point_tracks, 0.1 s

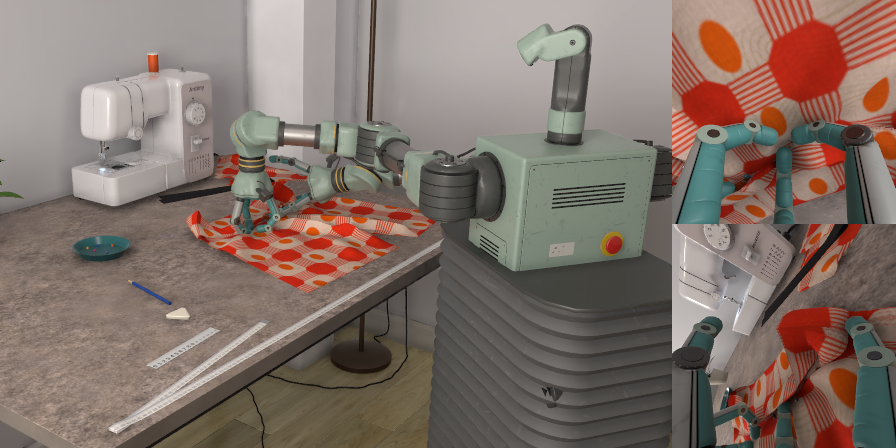R -130 -82 2052, -88 14 45, 26 94 20, 142, tips 0 -82 147, 71 41 147, -71 41 146. L -191 19 1903, -2 94 33, -60 25 -76, 17, tips 0 17 132, 14 -8 131, -15 -8 132. Camera 655, 2 -94 -33
0: (324.8, 181.8, 1.998)
1: (273.5, 158.5, 2.036)
2: (291.3, 220.8, 2.069)
3: (0.000, -0.082, 0.147)
4: (0.071, 0.041, 0.147)
5: (-0.071, 0.041, 0.146)
10: (251.2, 181.1, 1.864)
11: (246.2, 233.4, 1.889)
12: (257.2, 229.1, 1.917)
13: (0.000, 0.017, 0.132)
14: (0.014, -0.008, 0.131)
15: (-0.015, -0.008, 0.132)

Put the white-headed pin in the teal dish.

0: (329.1, 169.4, 1.997)
1: (277.8, 146.6, 2.036)
2: (295.8, 209.0, 2.068)
4: (0.072, 0.048, 0.145)
5: (-0.076, 0.054, 0.141)
10: (250.8, 166.8, 1.858)
11: (245.3, 219.6, 1.882)
12: (257.2, 215.4, 1.912)
14: (0.017, -0.010, 0.134)
15: (-0.015, -0.009, 0.132)
